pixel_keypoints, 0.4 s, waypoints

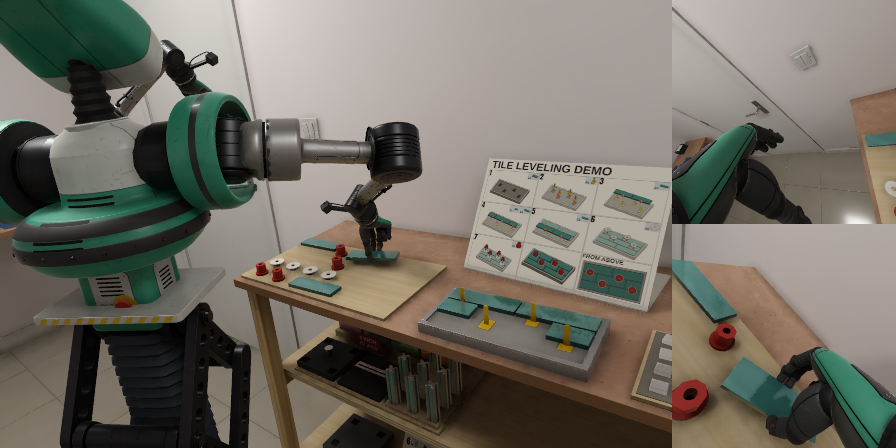R 107 80 1317, 13 92 36, 37 -38 85, 43, tips 14 15 124, 23 73 126, 6 73 125, -9 40 59, -21 40 53. L -361 -287 1323, 13 94 33, -18 35 -92, 96, tips 15 12 123, 21 -106 124, 4 -106 125, -13 -107 122, -28 -104 102. Base. Camera 1412, -13 -93 -33

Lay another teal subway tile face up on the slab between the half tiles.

R532480500534543505538533495t501520497i499489498m500490497r499502497l500501497 L365286500 B500500500
